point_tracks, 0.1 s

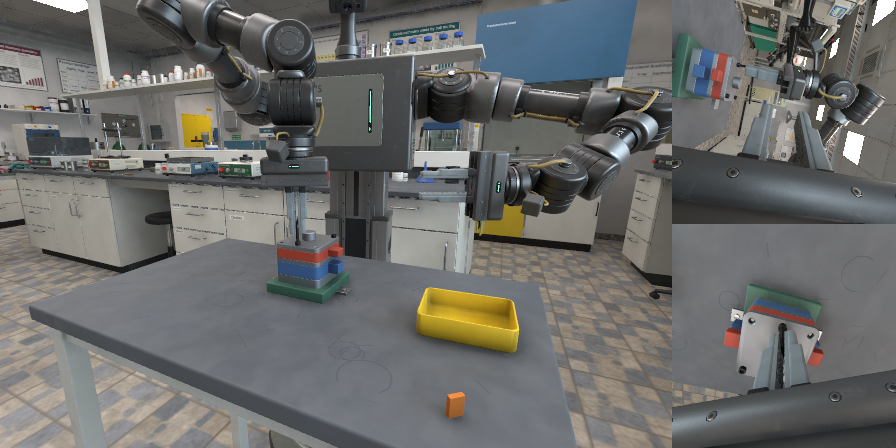R -68 4 600, 1 97 23, -100 2 -4, 4. L 153 -64 565, -100 0 2, -1 -97 -23, 24. Camera 267, 0 -97 -23
0: (294.0, 156.4, 0.573)
1: (303.3, 225.3, 0.601)
2: (289.6, 225.5, 0.600)
10: (499.2, 184.3, 0.563)
11: (427.4, 171.1, 0.560)
12: (425.9, 197.7, 0.570)

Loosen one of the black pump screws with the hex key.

0: (293.3, 157.7, 0.573)
1: (301.4, 226.2, 0.603)
2: (290.1, 226.9, 0.598)
10: (499.3, 184.5, 0.563)
11: (427.5, 171.2, 0.559)
12: (426.0, 197.9, 0.570)
